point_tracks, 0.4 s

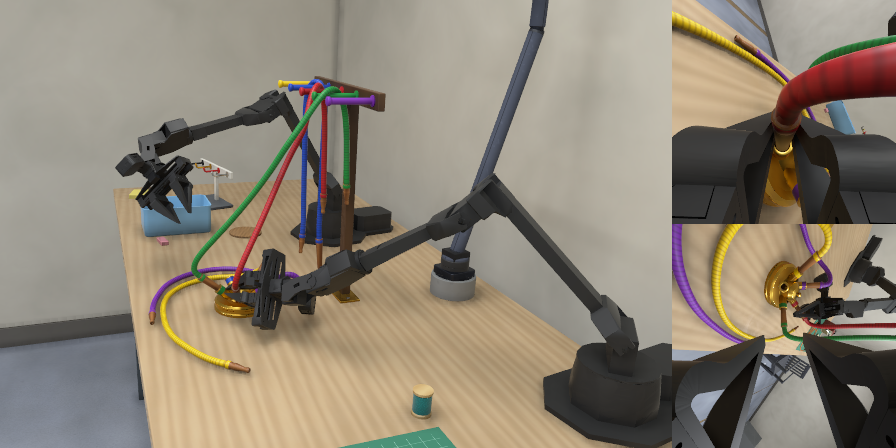R -337 -22 1373, 49 76 -42, 71 -63 -31, 35. L -204 134 1241, -84 13 53, 10 -92 38, 9. Camera 570, 4 -95 -30
0: (159.3, 172.7, 1.423)
1: (172.1, 220.8, 1.381)
2: (188.2, 204.8, 1.365)
10: (279.7, 286.5, 1.177)
11: (232.6, 283.9, 1.246)
12: (230.1, 297.9, 1.235)

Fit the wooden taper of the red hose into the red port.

10: (280.3, 286.9, 1.181)
11: (233.2, 285.6, 1.250)
12: (231.2, 297.6, 1.240)
